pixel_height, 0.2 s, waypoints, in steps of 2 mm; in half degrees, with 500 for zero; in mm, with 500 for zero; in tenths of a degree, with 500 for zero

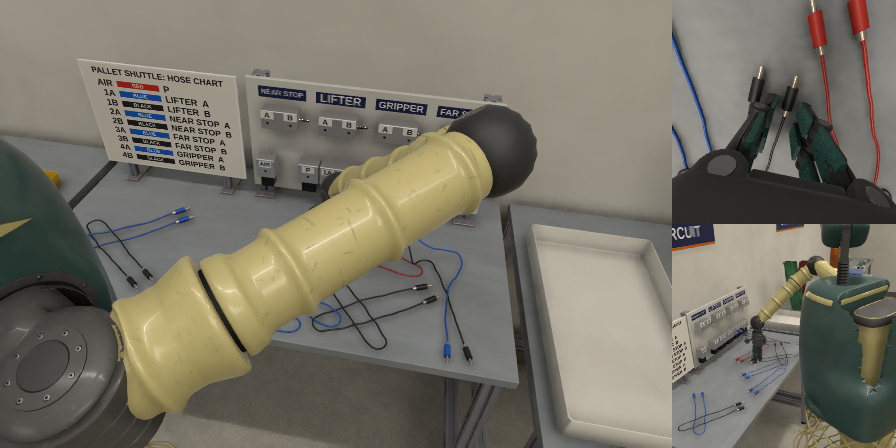R 21 864 861, -3 100 5, 87 0 49, 28. Base. Camera 1665, 2 65 76, 100 -3 0

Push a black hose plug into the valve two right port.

R332261401500500500472 B500500500
